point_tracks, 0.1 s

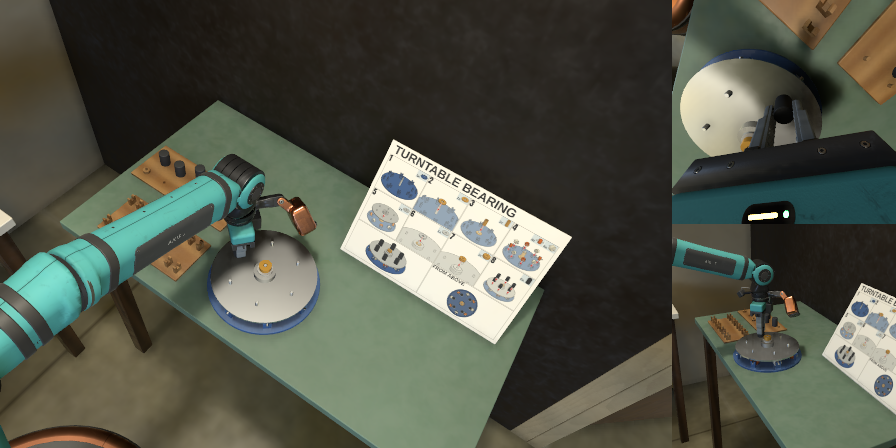R -214 49 1137, -13 57 81, -29 -80 52, 24. Camera 1847, 14 -58 -81
0: (237.4, 213.4, 1.040)
1: (240.4, 253.3, 1.125)
2: (236.7, 236.9, 1.148)

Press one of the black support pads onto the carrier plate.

0: (237.4, 213.5, 1.040)
1: (239.3, 248.9, 1.132)
2: (237.6, 241.5, 1.142)
